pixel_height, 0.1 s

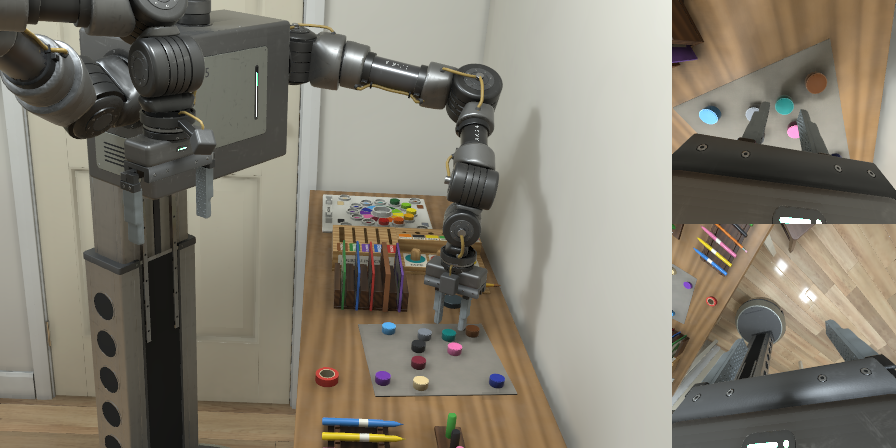R -199 427 990, 0 100 0, -59 0 -81, 110. L 269 787 1392, 0 100 0, 87 0 -49, 40. Base. Camera 833, 2 39 92, 100 -5 0

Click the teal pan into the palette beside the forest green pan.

R170220406 L449326031500500500500 B500500500
